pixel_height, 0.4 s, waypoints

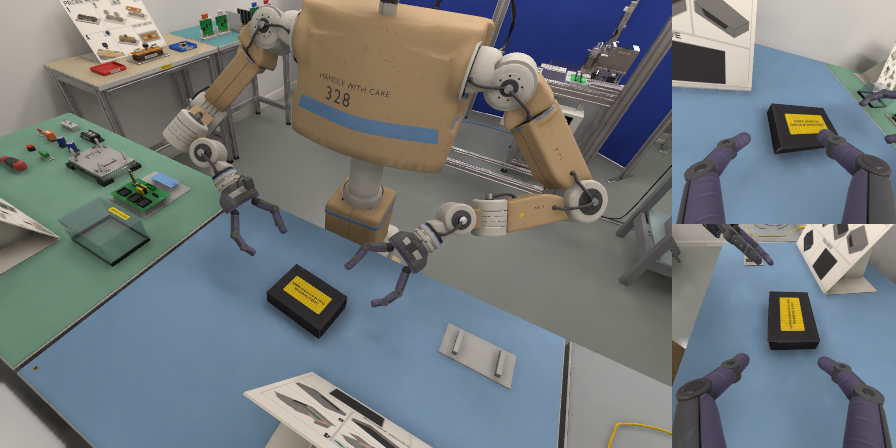R -131 579 541, 58 65 -50, -65 -1 -76, 79, tips 0 -48 146, 0 48 147. L 94 578 422, -78 51 -36, -59 -42 69, 78, tips 0 48 146, 0 -47 147. Base. Camera 682, 4 69 72, 100 -6 0

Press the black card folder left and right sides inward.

R264228123500499499501t500500500i500501500 L372277119499500500501t500500500i500499500
